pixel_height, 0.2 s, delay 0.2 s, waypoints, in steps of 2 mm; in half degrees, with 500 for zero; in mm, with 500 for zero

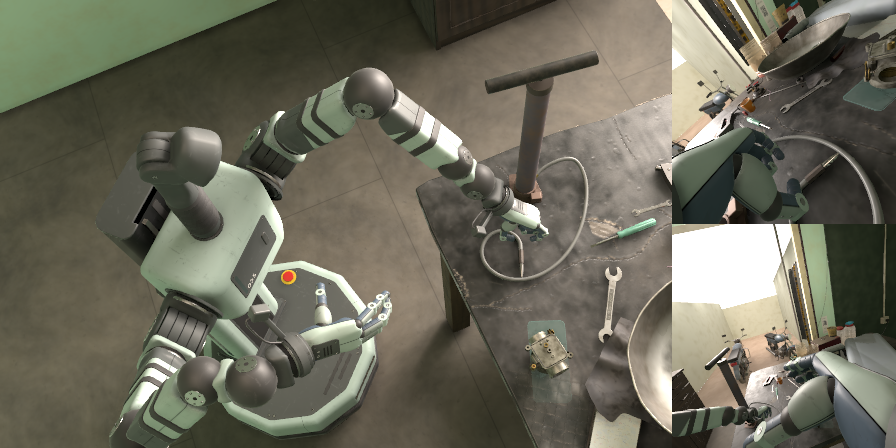R -148 1143 372, 20 43 88, 98 -2 -22, 81, tips 13 -10 103, 18 89 104, 3 90 105, -11 90 102. L 148 1633 631, -3 97 -26, -100 -2 6, 18, tips 14 -18 90, 14 -60 91, 5 -37 62, -8 -34 56. Camera 2584, -14 91 39, 99 15 0

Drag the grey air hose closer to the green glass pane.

R351293721 L521242469500500500501t500500500i500500499m500500498r500500500
